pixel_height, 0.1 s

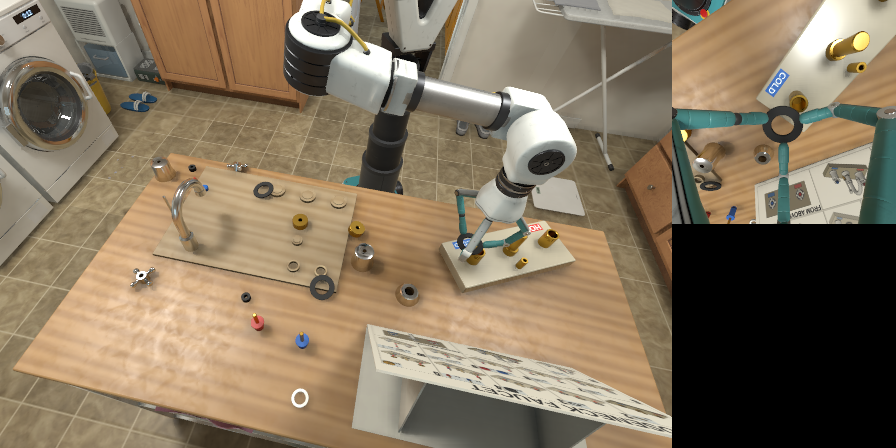R 321 610 387, 0 100 0, 39 0 -92, 46, tips 0 -30 170, 26 15 171, -26 14 170. Base. Camera 698, 4 81 59, 100 -5 0

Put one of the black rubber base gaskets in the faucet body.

R480250075499500500485t500503499i496498498m503497499 B500500500
